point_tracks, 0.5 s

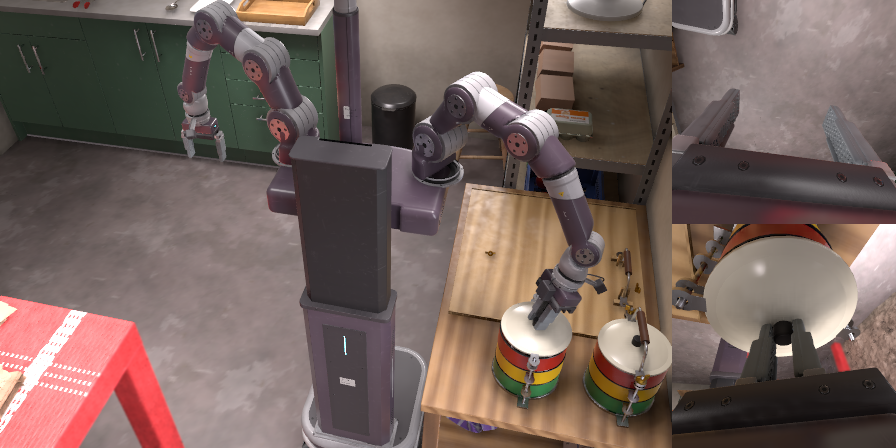R 472 225 1501, -29 77 57, 24 64 -73, 21. L -394 -213 1963, 5 74 67, -96 -15 24, 94. Base. Camera 1396, -5 -74 -67
0: (562.5, 282.5, 1.433)
1: (533.2, 312.7, 1.516)
2: (541.6, 325.9, 1.486)
10: (198.2, 119.7, 1.884)
11: (188.9, 151.0, 1.977)
12: (223.0, 155.4, 1.950)
base: (0.000, 0.000, 0.000)

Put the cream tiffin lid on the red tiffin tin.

0: (561.9, 284.4, 1.437)
1: (534.8, 317.7, 1.513)
2: (538.8, 324.1, 1.498)
10: (198.2, 119.7, 1.884)
11: (188.9, 151.0, 1.977)
12: (222.9, 155.5, 1.950)
